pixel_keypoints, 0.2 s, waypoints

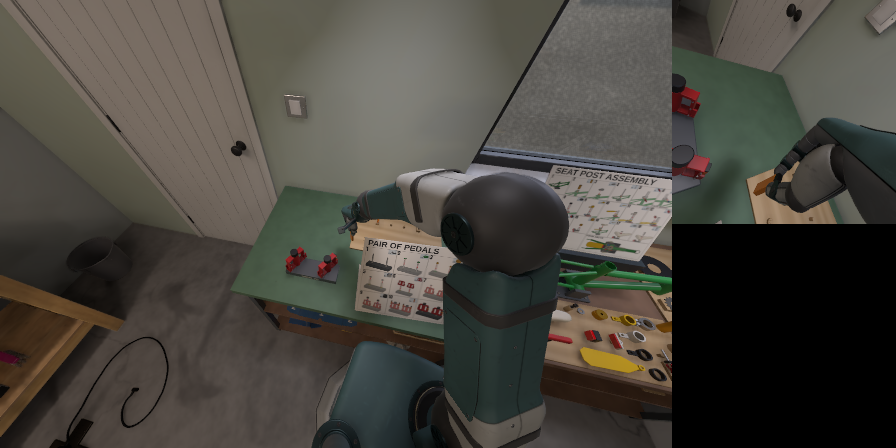R 55 22 790, 11 68 73, -37 -66 66, 2, tips 15 34 124, 16 58 125, 7 45 62. Base. Head 25 52. Camera 858, 0 -62 -79

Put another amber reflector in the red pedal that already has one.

R499481462504520472502517463t501510497i502490497m500500500 B500500500
